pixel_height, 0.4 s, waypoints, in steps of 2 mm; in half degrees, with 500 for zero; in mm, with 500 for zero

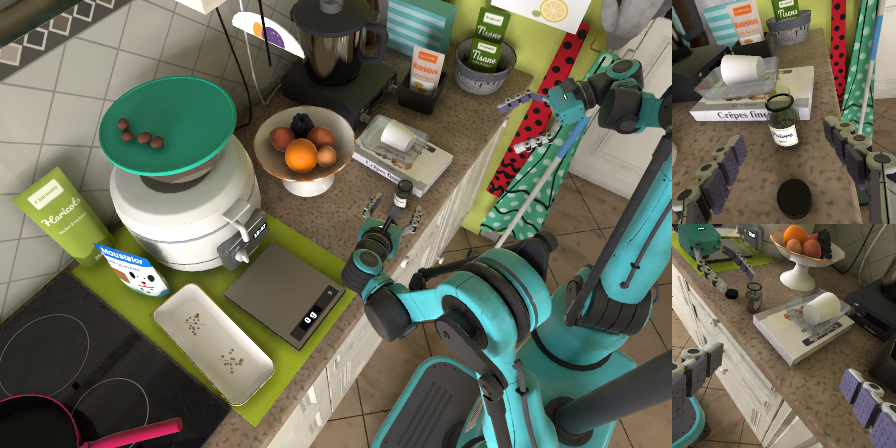R 390 802 779, -87 49 -8, -10 -1 100, 116. L 128 883 617, 36 38 85, 92 0 -39, 83. Camera 1848, -1 84 54, 100 2 0

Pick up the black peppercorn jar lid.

R501131523522487496495 L402195470500500500500
